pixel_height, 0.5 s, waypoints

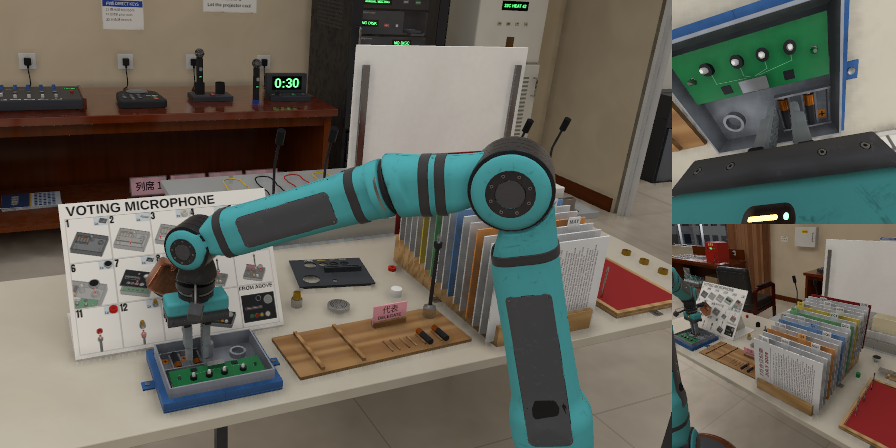R -216 698 1076, 0 100 0, -91 1 -41, 18. Base. Camera 737, 2 37 93, 100 -7 0

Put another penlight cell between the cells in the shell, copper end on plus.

R241323089500500500500
